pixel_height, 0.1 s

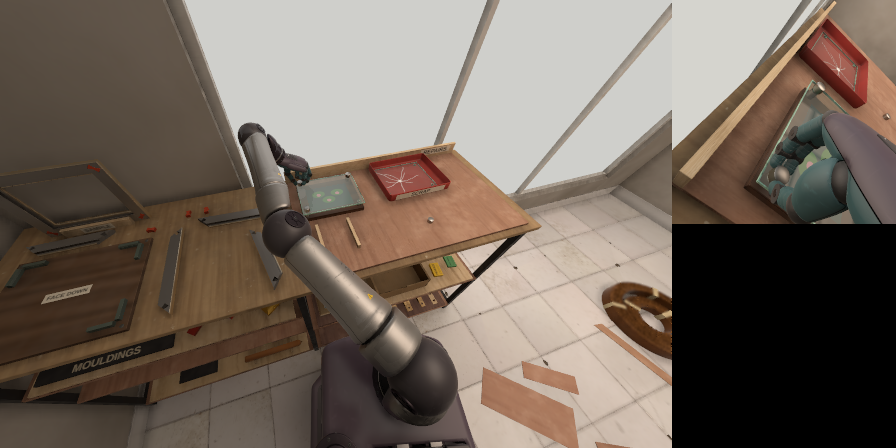R -138 541 652, 0 100 0, 93 0 37, 11, tips 15 36 123, 24 61 125, 6 62 125, -10 43 56, -22 41 51. Base. Camera 608, 0 77 64, 100 0 0

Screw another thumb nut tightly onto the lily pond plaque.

R298180070500499500504t500497500i501503500m500503500r500499500l500500500 B500500500
